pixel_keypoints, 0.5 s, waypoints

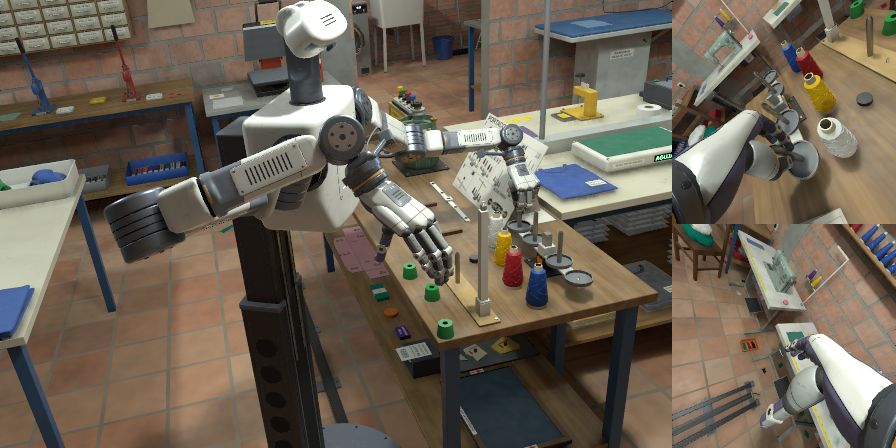R 120 61 989, 10 90 43, 82 18 -54, 96, tips 15 -12 123, 21 106 124, 4 106 125, -13 107 122, -28 104 102. L 562 -46 1929, 10 89 44, -24 -41 88, 4, tips 16 -37 124, 23 -54 124, 6 -56 125, -10 -42 56, -22 -41 51. Base. Camera 976, -10 -89 -44

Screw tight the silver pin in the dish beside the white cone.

R571453500543545500608570500t500500500 L682422500680474498682477502t498485494i499505498m500507497r500499499l501500501 B500500500
